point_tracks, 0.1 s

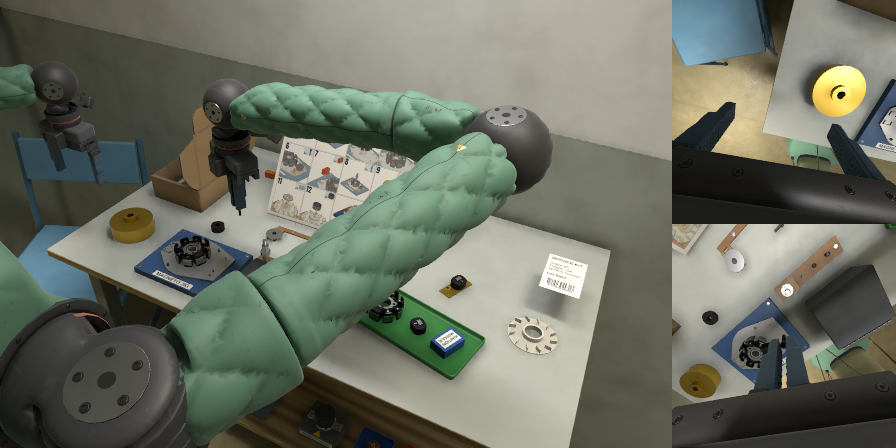R -195 -45 1119, -2 81 59, 59 49 -65, 7. L -578 -119 1267, -2 81 59, 90 27 -34, 110. Base. Camera 818, 2 -80 -59
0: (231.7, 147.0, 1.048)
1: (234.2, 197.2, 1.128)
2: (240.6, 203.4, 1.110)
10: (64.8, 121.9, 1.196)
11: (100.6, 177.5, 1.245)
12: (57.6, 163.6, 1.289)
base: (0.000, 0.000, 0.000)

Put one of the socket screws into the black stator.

0: (222.0, 145.6, 1.046)
1: (224.5, 197.0, 1.123)
2: (231.4, 200.7, 1.113)
10: (64.9, 122.0, 1.195)
11: (100.7, 177.6, 1.245)
12: (57.7, 163.7, 1.288)
